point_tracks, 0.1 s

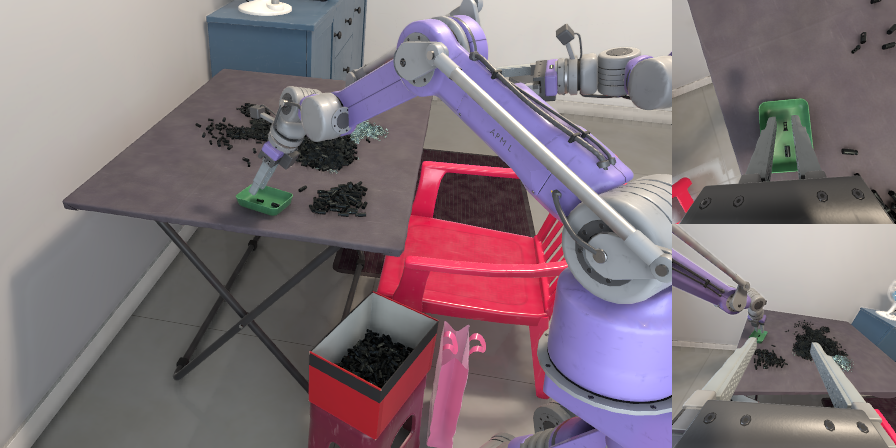R 279 -270 1122, -92 -1 39, 32 -58 75, 80. L -172 -84 1292, -44 62 65, 47 -46 76, 21. Camera 1328, 3 -85 -53
0: (546.5, 76.7, 1.075)
1: (476.4, 93.3, 1.085)
2: (483.7, 72.3, 1.159)
10: (278.0, 147.1, 1.214)
11: (262.6, 181.4, 1.307)
12: (251.9, 189.1, 1.276)

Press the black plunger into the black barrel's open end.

10: (278.6, 150.3, 1.218)
11: (262.4, 184.7, 1.310)
12: (252.8, 191.5, 1.282)
